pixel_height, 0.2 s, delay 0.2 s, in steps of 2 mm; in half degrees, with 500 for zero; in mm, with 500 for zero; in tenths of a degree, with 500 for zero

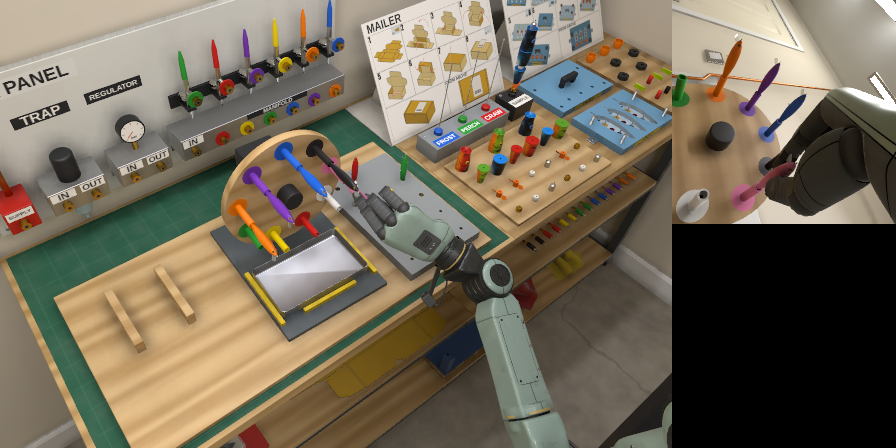R 71 729 716, -60 -1 80, -55 -71 -43, 1, tips 20 40 149, 22 66 151, 8 54 76, -14 52 68. Base. Camera 1732, 2 74 67, 100 -3 0

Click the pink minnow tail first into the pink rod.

R363197501500500500499t503520493i504481493m500499501r500499500 B500500500
